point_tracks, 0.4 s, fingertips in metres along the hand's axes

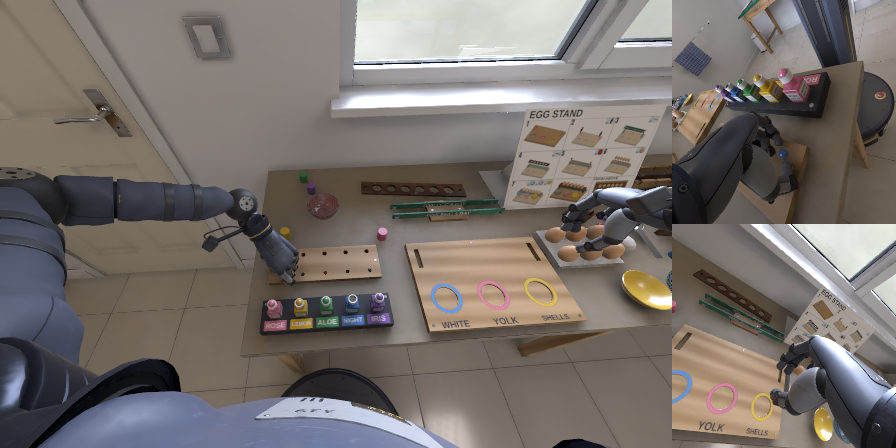R 436 22 442, 0 61 79, 16 -78 60, 29, tips 15 25 124, 23 69 125, 6 69 125, -10 40 66, -22 39 59. L -146 139 660, 0 61 79, -75 -52 40, 13, tips 18 -27 106, 17 -67 107, 6 -44 74, -10 -41 66, -22 -39 59. Base. Head 9 53. Camera 1398, 0 -61 -79
0: (644.3, 186.6, 0.347)
1: (583.6, 246.5, 0.427)
2: (571.6, 224.2, 0.457)
3 thumb: (0.015, 0.025, 0.124)
4 index: (0.023, 0.069, 0.125)
5 middle: (0.006, 0.069, 0.125)
6 ring: (-0.010, 0.040, 0.066)
7 little: (-0.022, 0.039, 0.059)
10: (271.3, 251.6, 0.564)
11: (276.5, 270.9, 0.666)
12: (284.7, 278.5, 0.653)
13 thumb: (0.018, -0.027, 0.106)
14 index: (0.017, -0.067, 0.107)
15 middle: (0.006, -0.044, 0.074)
16 ring: (-0.010, -0.041, 0.066)
17 little: (-0.022, -0.039, 0.059)
base: (0.000, 0.000, 0.000)
head: (0.155, 0.918)

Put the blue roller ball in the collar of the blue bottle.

0: (643.8, 186.5, 0.347)
1: (583.3, 246.3, 0.428)
2: (571.4, 224.2, 0.457)
7 little: (-0.021, 0.039, 0.059)
10: (271.5, 251.6, 0.565)
11: (277.5, 271.7, 0.666)
12: (283.9, 277.7, 0.655)
13 thumb: (0.018, -0.032, 0.106)
14 index: (0.018, -0.061, 0.107)
16 ring: (-0.010, -0.041, 0.065)
17 little: (-0.021, -0.039, 0.059)
